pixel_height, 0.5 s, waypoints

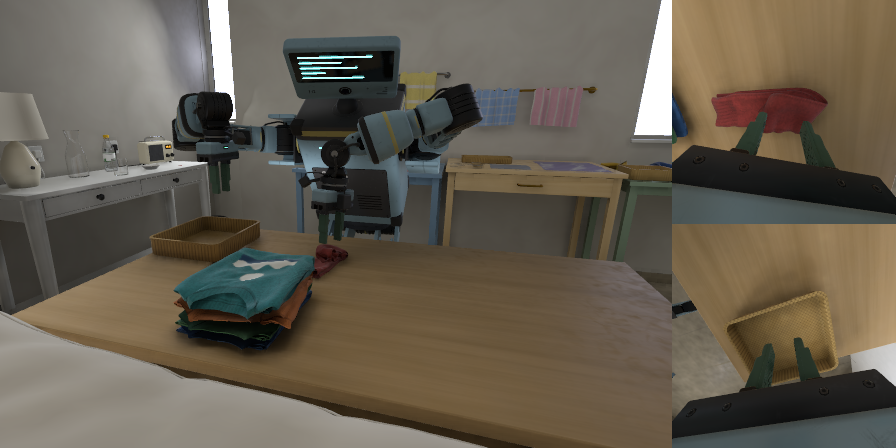R -306 180 1001, -1 100 0, -39 0 -92, 28. L -14 292 919, -7 99 -9, 62 11 77, 47. Base. Camera 354, 0 27 96, 100 0 0

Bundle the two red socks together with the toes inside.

R220187174 L335239044497507503500 B500500500
